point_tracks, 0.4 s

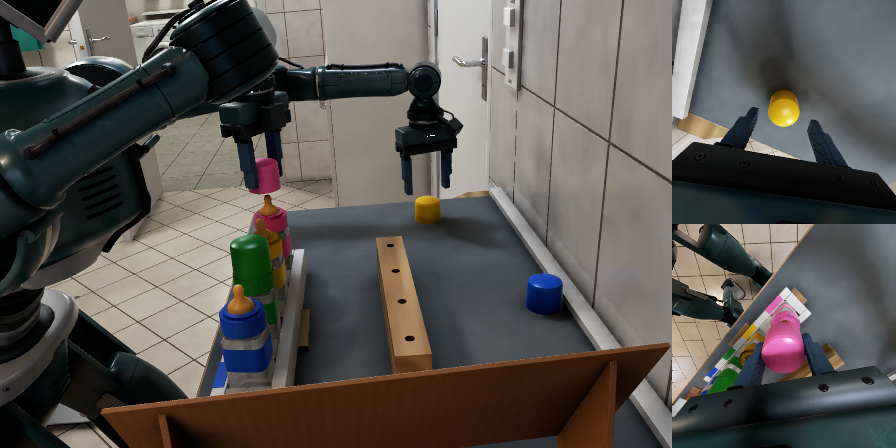R -113 -77 961, 8 92 39, 55 -37 75, 49. L 182 -78 1224, 8 92 39, -96 18 -23, 69. Base. Camera 509, -8 -92 -39
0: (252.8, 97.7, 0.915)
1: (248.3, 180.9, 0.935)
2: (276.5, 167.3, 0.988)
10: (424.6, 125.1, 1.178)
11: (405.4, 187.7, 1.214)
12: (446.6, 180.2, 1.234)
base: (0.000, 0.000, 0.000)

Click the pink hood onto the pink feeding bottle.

0: (255.0, 107.2, 0.921)
1: (252.3, 188.6, 0.945)
2: (276.7, 176.4, 0.990)
10: (424.6, 133.7, 1.184)
11: (405.7, 195.8, 1.220)
12: (446.6, 188.0, 1.241)
